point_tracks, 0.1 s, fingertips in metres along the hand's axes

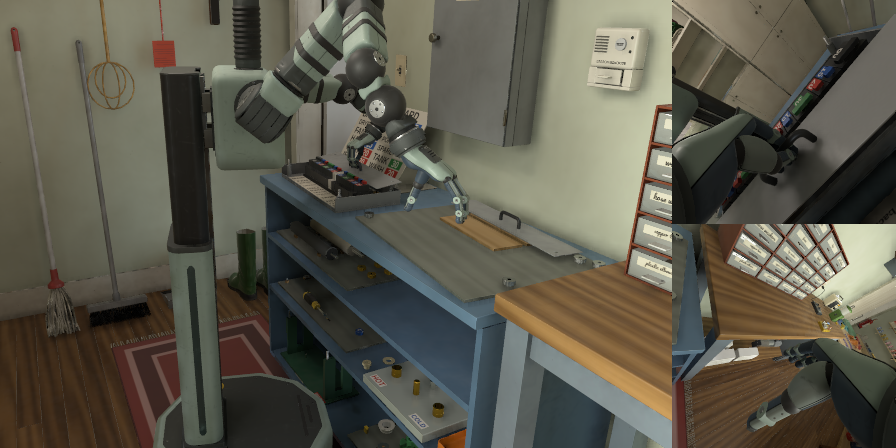R 174 -23 1022, -1 94 33, 88 17 -45, 81, tips 13 -10 103, 18 89 104, 3 90 105, -11 90 102. L 63 -205 2024, -10 95 31, 91 -4 41, 0, tips 13 -39 103, 18 -42 105, 5 -37 102, -10 -37 101. Base. Camera 566, 1 -94 -33
0: (439.1, 142.2, 0.983)
1: (407.3, 205.3, 1.045)
2: (462.0, 214.4, 1.000)
3 thumb: (0.013, -0.010, 0.103)
4 index: (0.018, 0.089, 0.104)
5 middle: (0.003, 0.090, 0.105)
6 ring: (-0.011, 0.090, 0.102)
10: (356.8, 129.6, 1.987)
11: (355.7, 164.0, 2.028)
12: (350.5, 163.9, 2.020)
13 thumb: (0.013, -0.039, 0.103)
14 index: (0.018, -0.042, 0.105)
15 middle: (0.005, -0.037, 0.102)
16 ring: (-0.010, -0.037, 0.101)
base: (0.000, 0.000, 0.000)

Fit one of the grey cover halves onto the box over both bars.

0: (439.0, 142.2, 0.982)
1: (407.2, 205.3, 1.045)
2: (461.9, 214.4, 1.000)
10: (356.0, 129.8, 1.986)
11: (354.8, 164.2, 2.027)
12: (349.6, 164.2, 2.019)
13 thumb: (0.018, -0.067, 0.086)
14 index: (0.015, -0.012, 0.085)
15 middle: (0.004, -0.031, 0.098)
16 ring: (-0.009, -0.034, 0.100)
